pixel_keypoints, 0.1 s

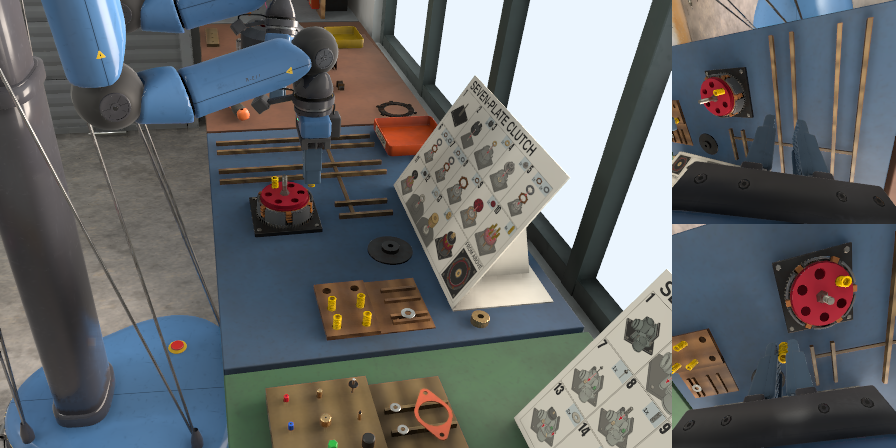R -43 -89 1118, -4 83 56, -16 -56 81, 12. L -123 -271 1319, -7 96 25, 5 -25 97, 24. Base. Camera 697, 4 -82 -57

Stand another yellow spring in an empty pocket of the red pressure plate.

R466304527466400530465393521 L444219500 B500500500
